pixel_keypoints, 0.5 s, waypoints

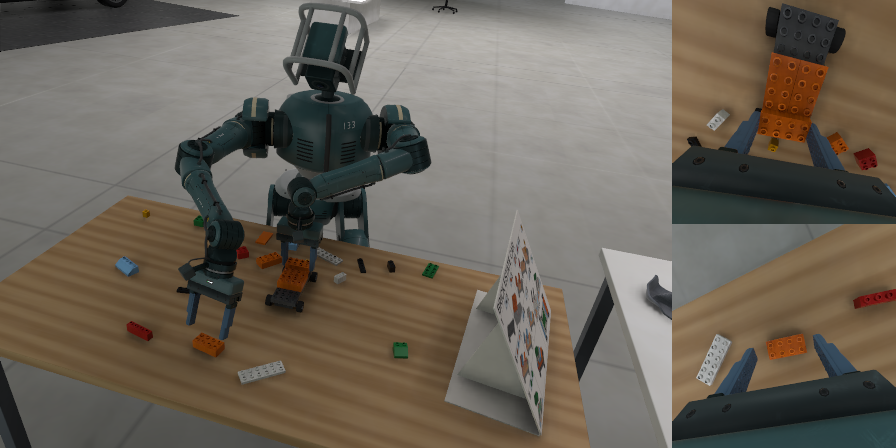R -279 222 1097, -23 96 17, -89 -28 36, 79. L -98 102 1330, -7 86 51, -97 -18 16, 63. Base. Camera 828, 7 -86 -50

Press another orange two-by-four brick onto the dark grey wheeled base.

L464507507449561506475569507 B500500500
